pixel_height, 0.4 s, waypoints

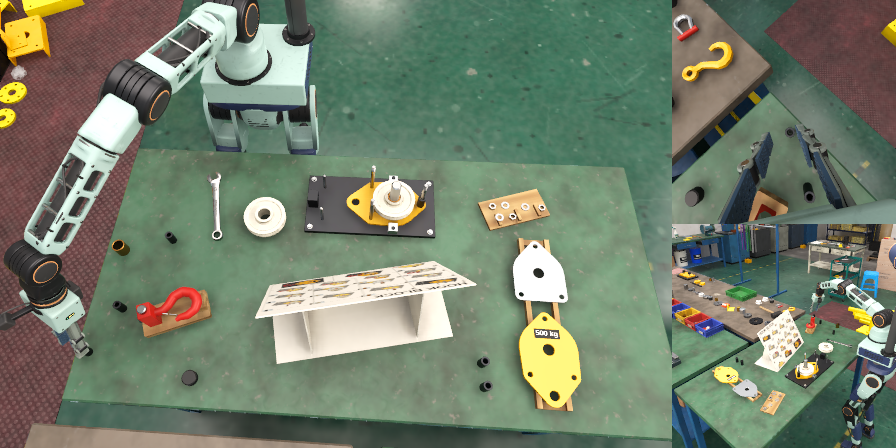R -600 999 206, -19 93 -31, -84 1 54, 42. Base. Camera 1096, -2 90 44, 100 2 0

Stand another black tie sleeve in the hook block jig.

R081347037498502501500
